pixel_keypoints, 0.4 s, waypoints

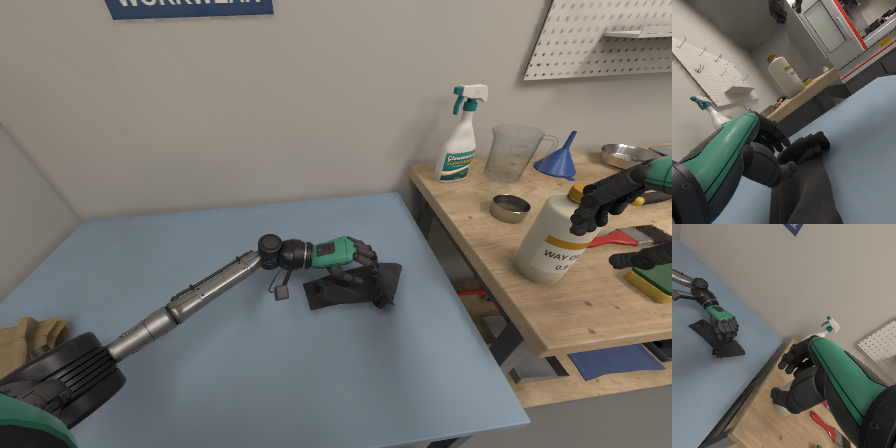R 299 19 286, -7 59 80, -35 -77 54, 30, tips 15 24 124, 21 69 125, 4 69 125, -13 70 122, -28 72 109. L 68 119 590, 66 55 50, -75 55 37, 24, tips 15 -27 124, 21 -67 125, 4 -66 125, -13 -67 121, -28 -69 109. Base. Head 14 33. Camera 1316, -3 -77 -63

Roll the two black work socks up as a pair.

R887392495789554492745495501t500500500i500501500m500499500r500500500l500501500 L496521465518573474532564483t500500500i500500500m500499501r500500500 B500500500
